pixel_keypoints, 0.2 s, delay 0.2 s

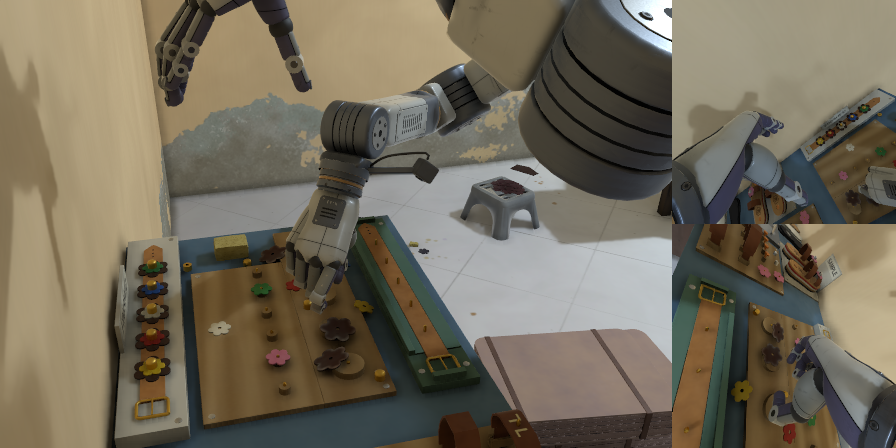R -10 96 895, -9 84 54, -31 49 -81, 29, tips 16 16 107, 16 77 108, 6 44 74, -10 40 66, -21 39 60. L -90 -132 640, 1 88 48, 99 -8 12, 96, tips 15 12 123, 21 -106 124, 4 -106 125, -13 -107 122, -28 -104 102. Base. Camera 546, -1 -88 -48

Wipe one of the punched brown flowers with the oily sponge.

R507521460505620464492652468t500499500i500500500m500500500l500500500 L392112500 B500500500
